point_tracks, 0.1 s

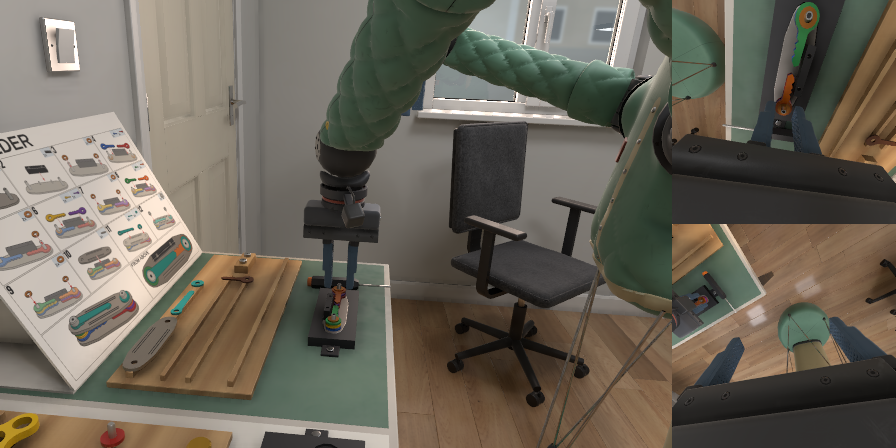R 139 -217 893, -4 95 32, 34 -29 89, 110. L 5 86 759, -4 95 32, -100 -7 7, 23. Base. Camera 1190, 4 -95 -32
0: (416.5, 35.6, 0.855)
1: (402.9, 108.1, 0.835)
2: (417.1, 102.8, 0.951)
10: (341.9, 204.8, 0.720)
11: (324.7, 277.2, 0.760)
12: (351.9, 279.2, 0.757)
base: (0.000, 0.000, 0.000)

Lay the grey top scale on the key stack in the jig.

0: (416.7, 35.5, 0.854)
1: (403.1, 108.0, 0.835)
2: (417.4, 102.7, 0.951)
10: (339.1, 198.5, 0.714)
11: (321.8, 271.7, 0.754)
12: (349.2, 273.8, 0.751)
